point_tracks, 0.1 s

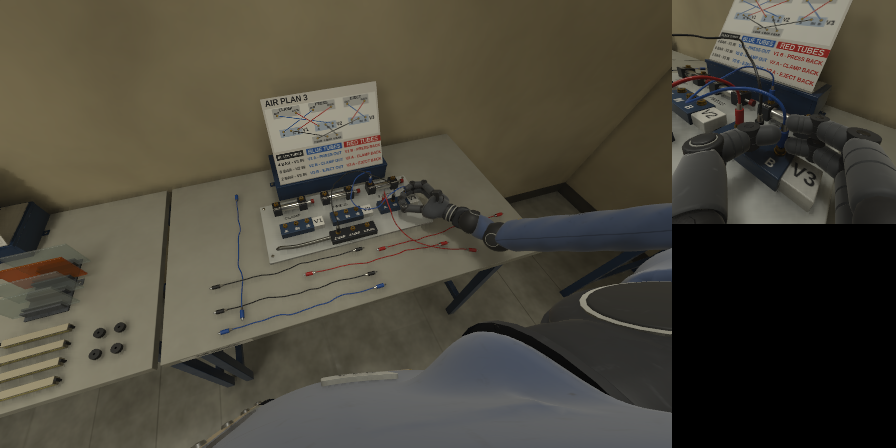R 255 -122 1046, -70 -44 56, 68 -65 34, 4, tips 0 -15 158, 15 11 159, -15 12 160. Base. Head -16 53. Camera 830, -1 -60 -80
0: (430.8, 203.5, 0.979)
1: (400.5, 192.9, 1.042)
2: (404.2, 189.0, 1.050)
3: (0.000, -0.015, 0.158)
4: (0.015, 0.011, 0.159)
5: (-0.015, 0.012, 0.160)
base: (0.000, 0.000, 0.000)
head: (-0.287, 0.929)

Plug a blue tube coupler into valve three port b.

0: (430.5, 204.6, 0.983)
1: (400.7, 193.6, 1.047)
2: (403.8, 190.4, 1.054)
3: (0.000, -0.004, 0.152)
4: (0.015, 0.003, 0.155)
5: (-0.015, 0.001, 0.155)
head: (-0.286, 0.929)
